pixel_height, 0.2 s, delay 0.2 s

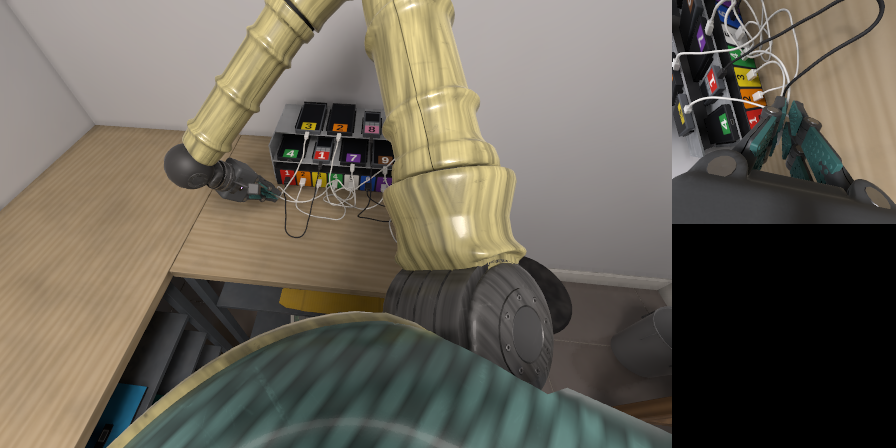R -174 540 540, 46 76 47, -58 65 -49, 7. Base. Head -49 51. Camera 630, 0 78 62, 100 0 0

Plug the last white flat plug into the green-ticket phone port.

R270185094523544457493 B500500500
